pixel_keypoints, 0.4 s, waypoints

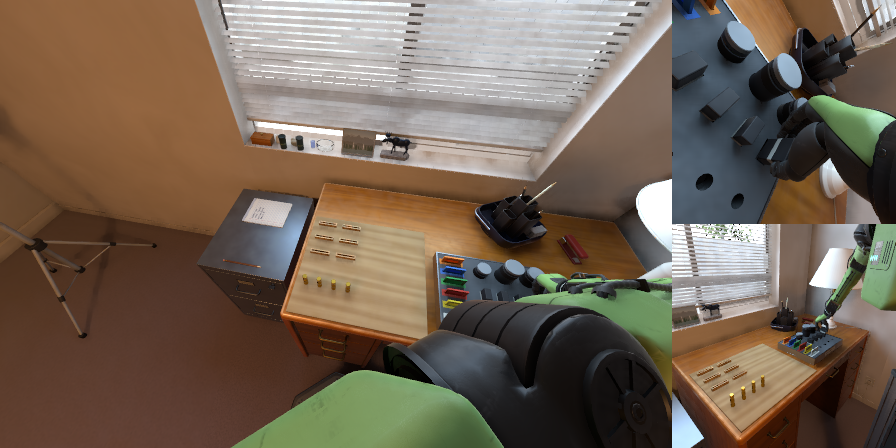R 637 236 735, 31 74 60, 19 -66 72, 34, tips 15 22 124, 23 72 126, 7 71 125, -10 43 56. Base. Head -28 52. Camera 812, 0 -62 -79

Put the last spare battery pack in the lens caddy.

R711582509706624518700607502t501515497i499492498m500494498r500500500 B500500500 E501500
